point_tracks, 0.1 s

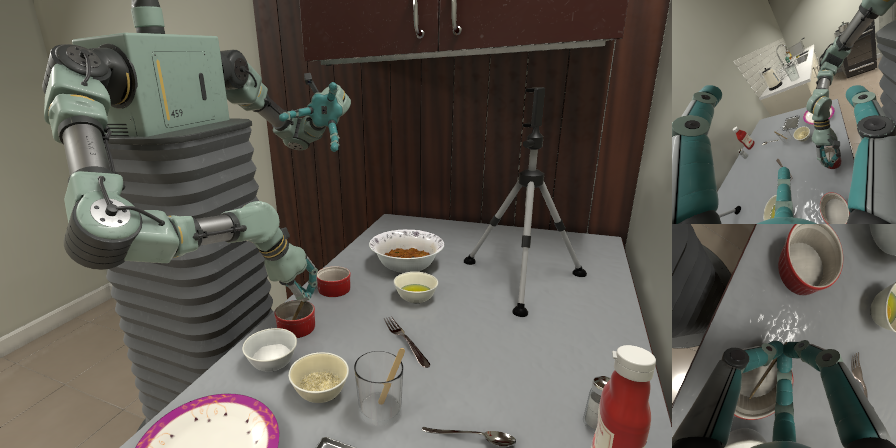R -69 157 1006, 37 68 63, 85 2 -52, 0, tips 0 -9 146, 6 4 146, -5 4 146. L -46 -254 1038, -17 41 -89, -98 -5 17, 142, tips 0 82 147, 71 -41 147, -71 -41 147. Camera 555, -6 -94 -34
0: (282.1, 258.3, 0.930)
1: (301.8, 290.5, 1.011)
2: (308.9, 291.3, 1.000)
3: (0.000, -0.009, 0.146)
4: (0.006, 0.004, 0.146)
5: (-0.005, 0.004, 0.146)
10: (325.5, 107.8, 1.145)
11: (283.2, 116.3, 1.051)
12: (349.4, 117.0, 1.024)
13: (0.000, 0.082, 0.147)
14: (0.071, -0.041, 0.147)
15: (-0.071, -0.041, 0.147)

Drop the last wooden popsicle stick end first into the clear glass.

0: (281.9, 251.5, 0.926)
1: (302.0, 284.2, 1.007)
2: (309.0, 285.0, 0.996)
3: (0.000, 0.003, 0.140)
4: (-0.009, -0.005, 0.136)
5: (0.009, -0.006, 0.136)
10: (325.5, 107.8, 1.145)
11: (283.2, 116.3, 1.051)
12: (349.5, 116.9, 1.024)
